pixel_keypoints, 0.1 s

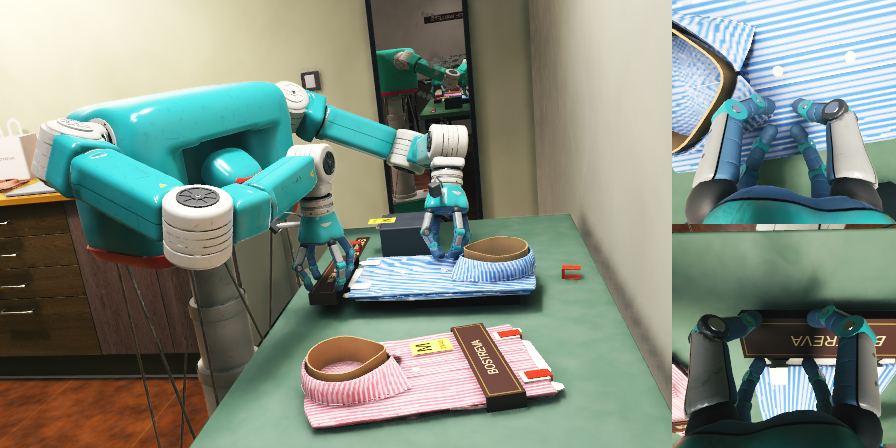R -16 100 1121, 13 96 26, 84 -25 48, 62, tips 0 -37 123, 38 0 123, 0 38 123, -38 0 123. L 209 54 1166, -3 99 -12, -94 -7 -35, 26, tips 0 20 123, 21 0 123, 0 -19 122, -18 0 122. Base. Camera 1302, -13 -95 -27

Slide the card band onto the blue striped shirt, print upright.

R482486500475588503507571497t500508498i487500498m500488498r512500498 L609451501597543500620545502t500500500i500500500m500497503r495500502 B500500500
